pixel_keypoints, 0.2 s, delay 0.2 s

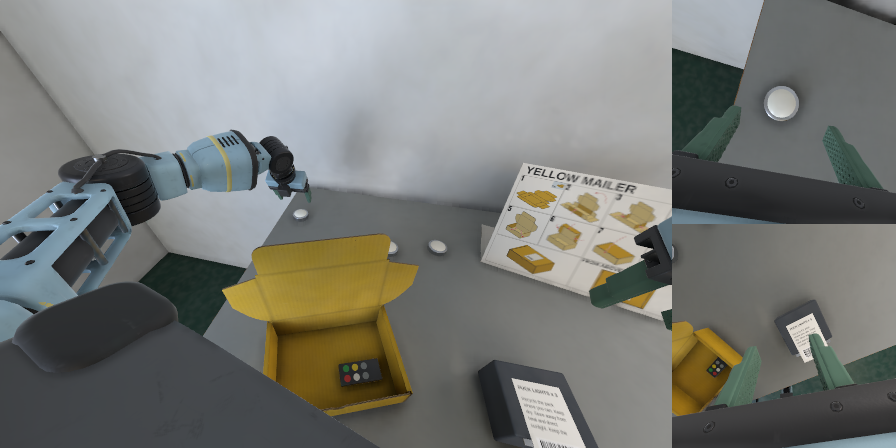R 330 90 242, 9 60 79, 90 29 -32, 52. L -138 -91 753, 7 39 92, 99 11 -12, 88. Base. Head 26 42. Camera 553, 0 -74 -67

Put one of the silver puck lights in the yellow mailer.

R912538500760603500847643500 L453449578 B500500500 E499500
